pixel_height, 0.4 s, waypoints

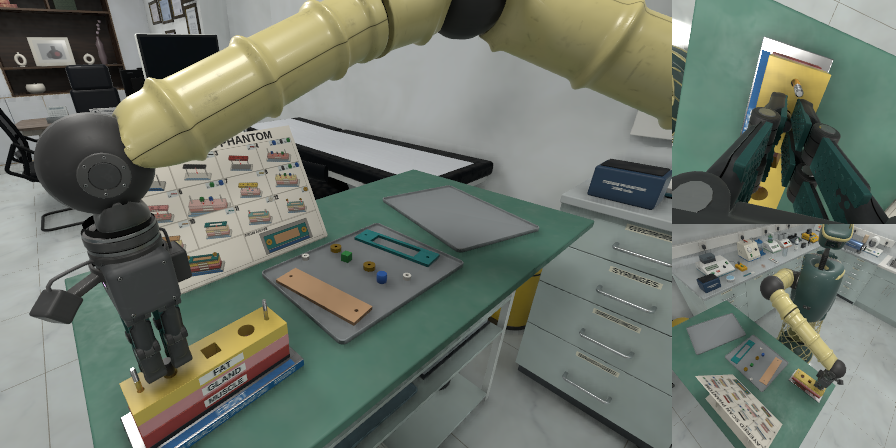R -209 315 297, 0 100 1, -69 -1 73, 8. Camera 431, -1 44 90, 100 2 0

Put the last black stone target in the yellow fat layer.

R165359107500500500493
